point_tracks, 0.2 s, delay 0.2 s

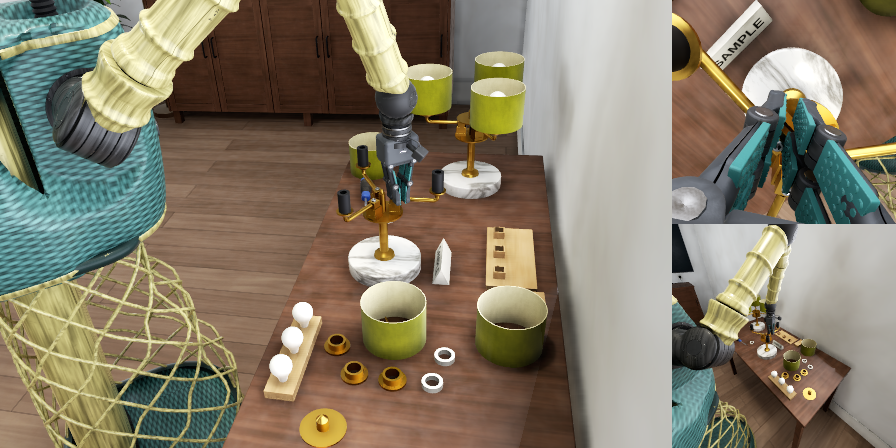R 142 -71 1430, 7 84 54, -93 26 -27, 9. Base. Camera 937, -7 -84 -53
0: (396.2, 144.4, 1.365)
1: (403.0, 190.5, 1.434)
2: (391.4, 193.6, 1.426)
base: (0.000, 0.000, 0.000)

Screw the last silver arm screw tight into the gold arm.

0: (391.0, 144.3, 1.366)
1: (396.7, 192.5, 1.427)
2: (388.1, 191.9, 1.433)
